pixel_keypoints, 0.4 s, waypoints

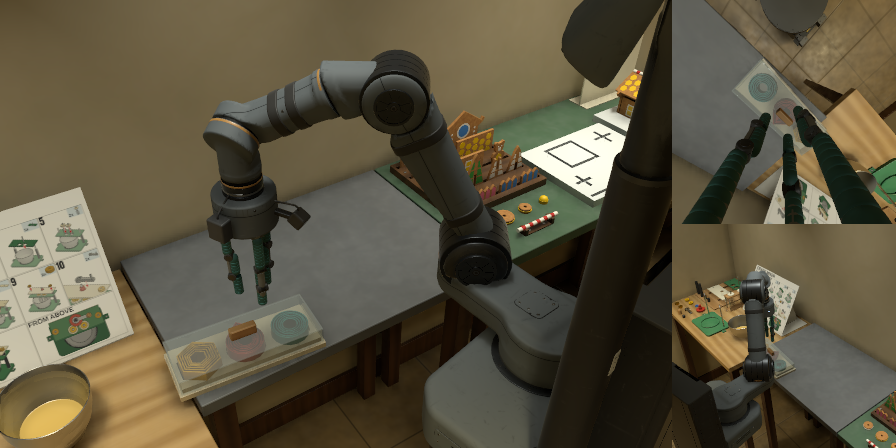R -136 105 1139, 2 80 60, 45 53 -72, 42. Base. Camera 944, -2 -79 -61

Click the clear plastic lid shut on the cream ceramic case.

done
